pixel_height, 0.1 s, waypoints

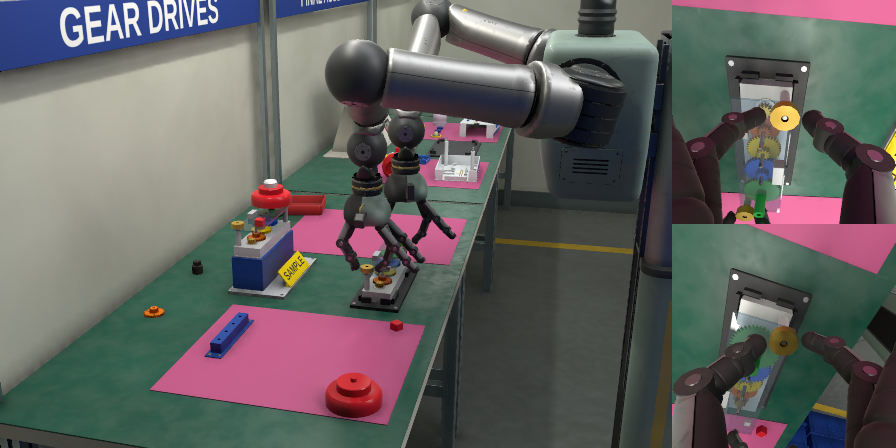R 143 558 1570, 1 100 0, 99 -1 11, 29, tips 0 -24 145, 23 98 133, 0 23 147, -23 98 133. L 55 558 1418, 0 100 0, -96 0 27, 30, tips 0 25 145, 23 -99 133, 0 -23 147, -23 -102 130. Base. Camera 642, 0 32 95, 100 1 0

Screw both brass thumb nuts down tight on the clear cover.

R404236084500505501478t500505500i500504497m500493500r500504496 L366263084500506501477t500493500i500496496m500507500r500500500 B500499500
